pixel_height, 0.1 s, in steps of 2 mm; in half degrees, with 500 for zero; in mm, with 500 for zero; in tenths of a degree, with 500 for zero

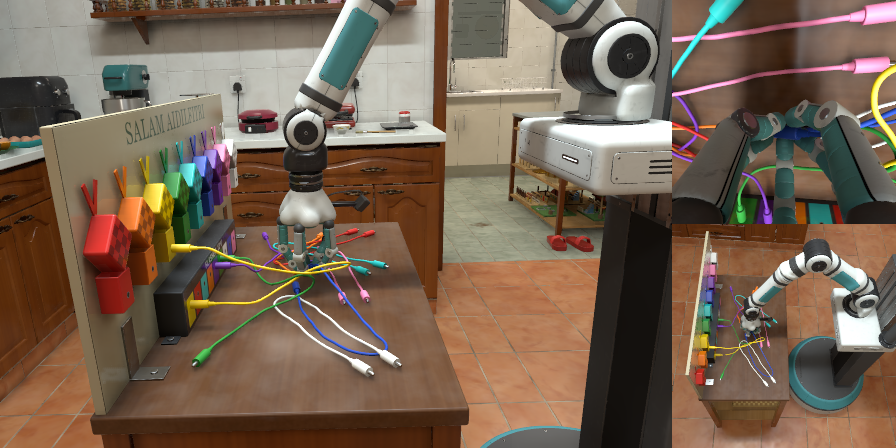R -62 343 893, -2 100 5, -78 2 -62, 12, tips 0 -11 147, 16 -6 145, 9 14 145, -7 12 147, -18 -6 144. Base. Camera 1184, -1 28 96, 100 4 0

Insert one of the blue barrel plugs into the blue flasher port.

R308262424500500500488t500507496i495503498m498494498r505489493l504501498 B500500500
